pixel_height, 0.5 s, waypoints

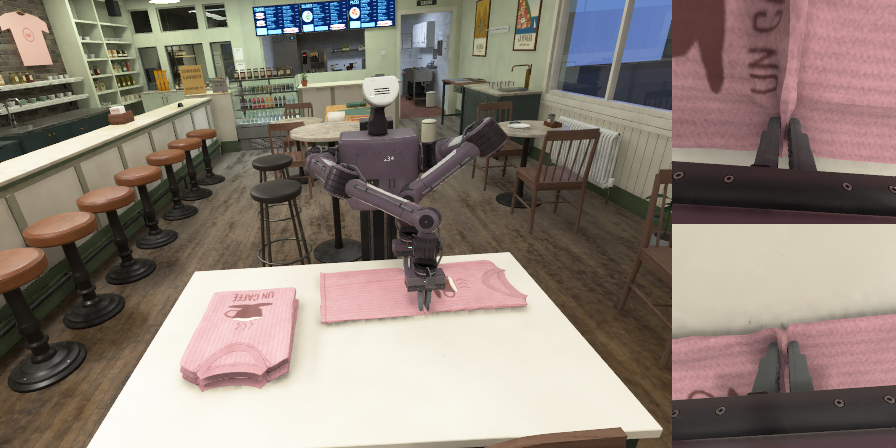R 221 735 957, 0 100 0, -100 0 -4, 8. L 211 735 1164, 0 100 0, -100 0 -4, 8. Base. Camera 752, -3 42 91, 100 7 0

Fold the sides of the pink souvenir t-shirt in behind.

R423302028500500500499 L408267028500500500499 B500500500
